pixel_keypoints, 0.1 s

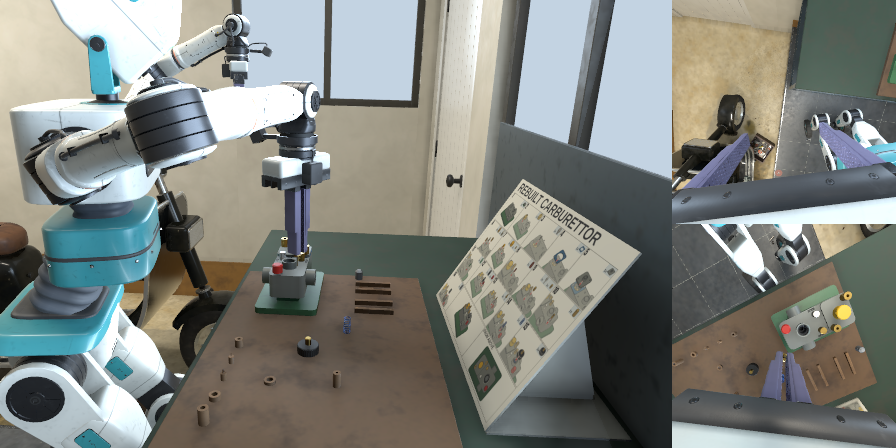R -70 40 887, -2 96 29, 61 -22 76, 7. L -282 -302 1424, -2 96 29, 22 29 -93, 128. Base. Camera 455, 2 -96 -29

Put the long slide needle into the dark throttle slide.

R455429545452522546459519540 L402282500404349500403342500 B500500500
